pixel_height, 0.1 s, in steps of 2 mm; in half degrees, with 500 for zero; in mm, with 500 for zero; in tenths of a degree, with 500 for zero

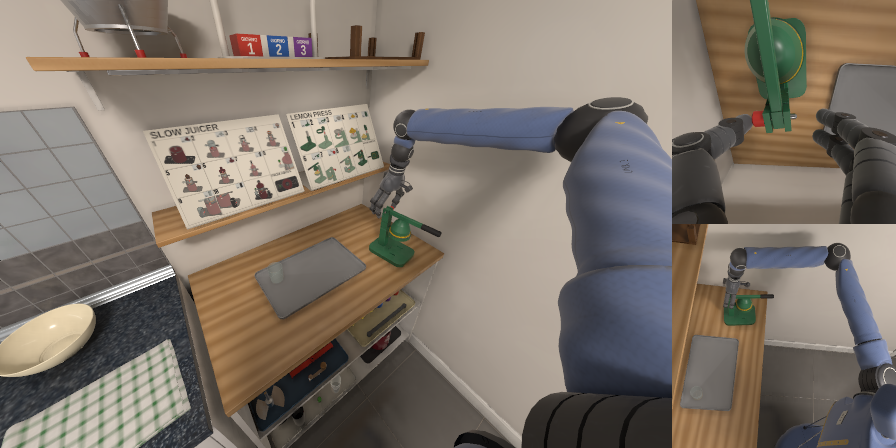R 215 514 835, -8 99 12, -81 0 -59, 82, tips 0 -53 176, 15 52 178, -15 51 178. Base. Camera 1590, 0 58 81, 100 0 0

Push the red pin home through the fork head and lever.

R385207539500500500502t500499500i500501500m500501500 B500500500
